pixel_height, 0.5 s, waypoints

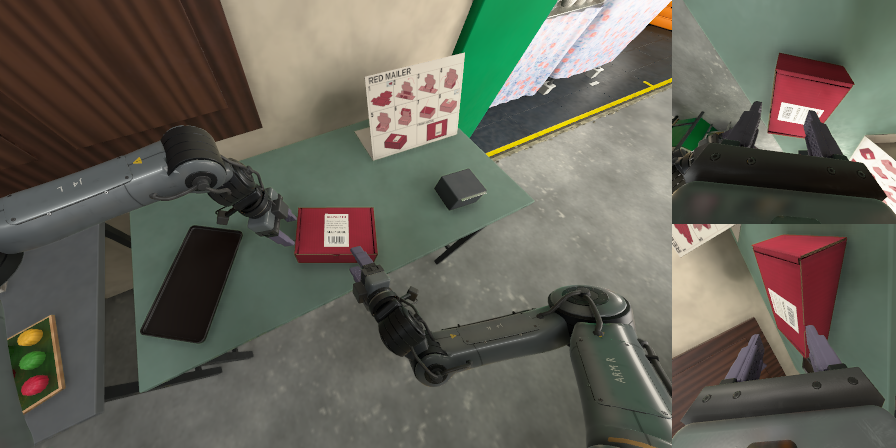R 54 582 198, -35 44 83, 0 88 -47, 60. L -122 530 264, 34 94 1, -1 -1 100, 60. Base. Head 0 62. Camera 728, 0 88 47, 100 0 0

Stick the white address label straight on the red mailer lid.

R355261145500500500500 L288229198 B500500500
